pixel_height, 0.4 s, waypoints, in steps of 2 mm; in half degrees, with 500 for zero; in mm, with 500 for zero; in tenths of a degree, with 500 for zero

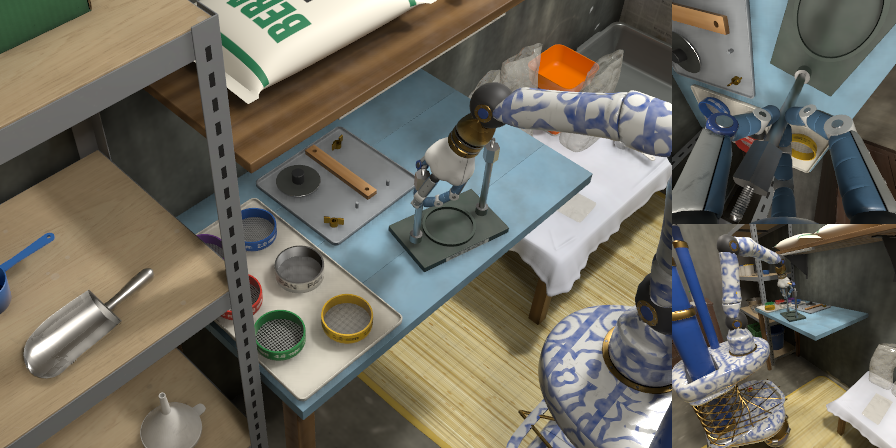R 156 1192 1146, -39 92 5, 36 20 -91, 8, tips 0 -13 146, 9 5 145, -11 6 146. Base. Camera 2091, 0 74 67, 100 0 0

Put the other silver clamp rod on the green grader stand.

R422198448500500500492t499519489i484490489m522483483 B500500500
